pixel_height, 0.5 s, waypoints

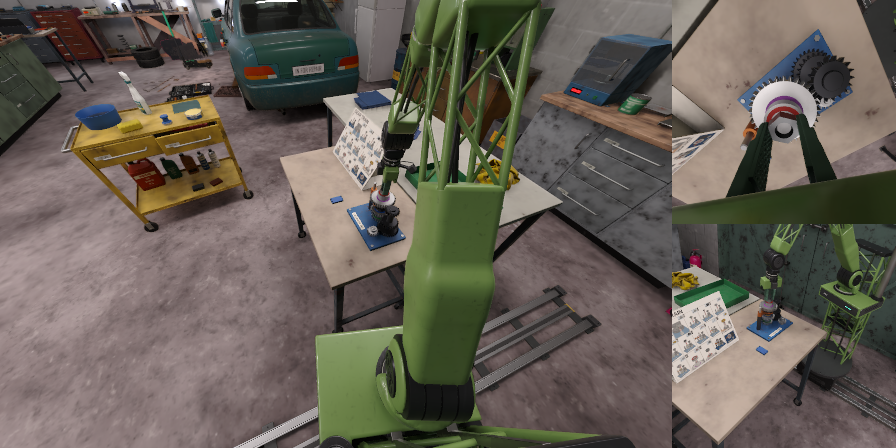R 198 609 694, 0 100 1, -4 1 -100, 31. Base. Camera 793, 0 76 65, 100 0 0

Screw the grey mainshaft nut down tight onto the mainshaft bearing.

R383190184500594501495 B500500500
